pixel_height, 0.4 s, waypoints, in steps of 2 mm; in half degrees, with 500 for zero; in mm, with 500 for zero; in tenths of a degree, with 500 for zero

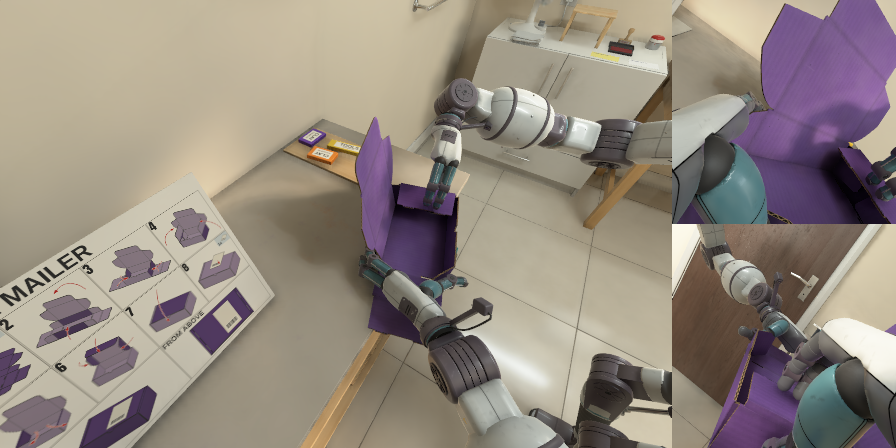R 260 542 595, -15 91 -38, -33 -41 -85, 55, tips 21 21 153, 30 96 155, 6 96 154. L 186 579 418, 37 34 87, 92 -2 -38, 119, tips 21 44 130, 30 -160 130, 6 -160 132. Base. Camera 1416, 2 74 68, 100 -2 0

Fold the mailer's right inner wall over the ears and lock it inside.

R434197435500500499499t501501500i500500500m500500501 L414262419500500500500t500500500i500501501m500500500 B500500500
